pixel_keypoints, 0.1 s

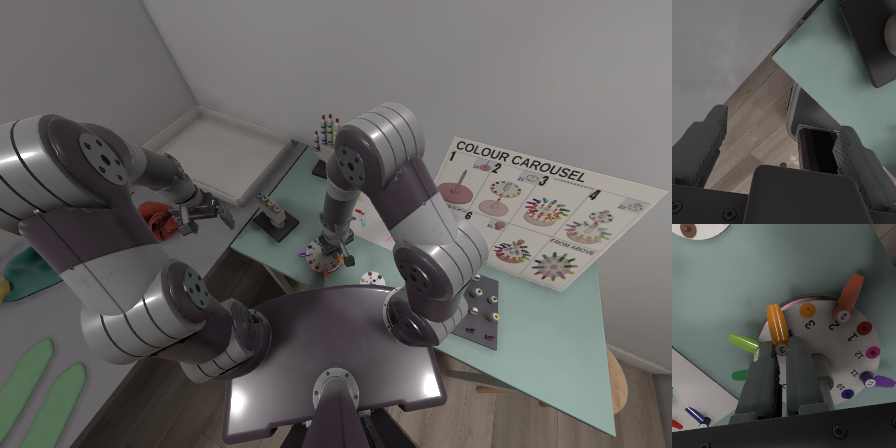R 1 91 734, 0 49 87, -83 49 -27, 11. L -358 5 651, 0 50 87, 99 -12 7, 94. Base. Camera 748, 0 -50 -86

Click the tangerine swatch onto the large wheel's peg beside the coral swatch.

R495529487498549486493554490 L354465500 B500500500
